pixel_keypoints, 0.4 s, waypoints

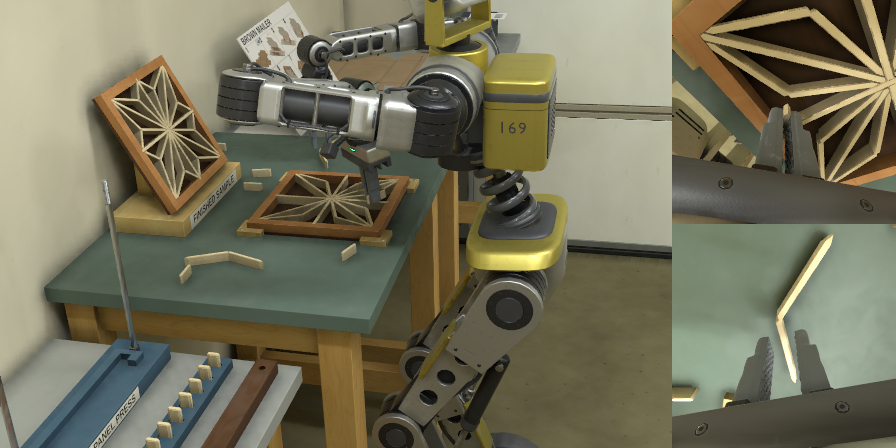R -33 -184 2174, 7 90 43, 98 -14 15, 22. L 71 -57 1881, 18 86 48, -48 -35 81, 5. Base. Camera 815, -6 -90 -43

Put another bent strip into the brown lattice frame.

R482314502477391502495388502 L525378501532458500538463502 B500500500
